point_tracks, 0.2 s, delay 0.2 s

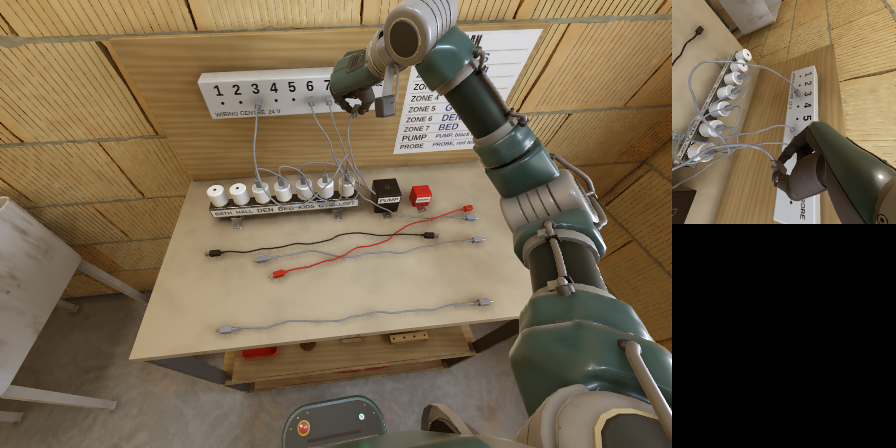R 40 -245 539, 18 12 98, -95 -25 20, 4, tips 15 33 124, 16 58 125, 6 45 63, -10 43 57, -22 42 51. Base. Head -9 52. Camera 584, 0 -61 -79
0: (346.1, 66.6, 0.422)
1: (359.1, 108.3, 0.537)
2: (348.4, 106.6, 0.542)
3: (0.015, 0.033, 0.124)
4: (0.016, 0.058, 0.125)
5: (0.006, 0.045, 0.063)
6: (-0.010, 0.043, 0.057)
7: (-0.022, 0.042, 0.051)
base: (0.000, 0.000, 0.000)
head: (-0.152, 0.910)

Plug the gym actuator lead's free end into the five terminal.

0: (306.1, 39.9, 0.383)
1: (318.8, 89.8, 0.502)
2: (308.7, 89.8, 0.503)
3: (0.016, 0.038, 0.122)
4: (0.017, 0.053, 0.123)
5: (0.006, 0.045, 0.065)
6: (-0.010, 0.042, 0.057)
7: (-0.021, 0.042, 0.052)
head: (-0.153, 0.909)
